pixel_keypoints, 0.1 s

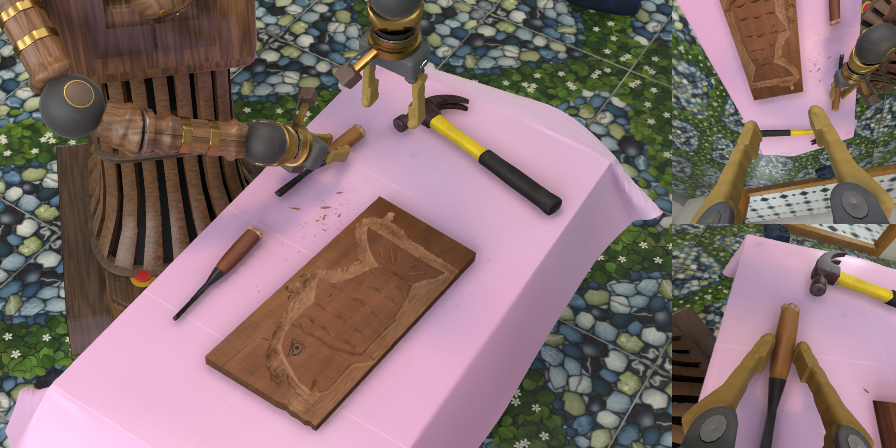R -5 -131 1926, 51 -2 86, 74 51 -43, 24. L 80 -166 1562, 3 60 80, -83 -43 35, 60. Camera 1386, 2 -66 -75

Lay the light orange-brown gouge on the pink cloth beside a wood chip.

R458382500492382498500390503 L557228500532305500580339500
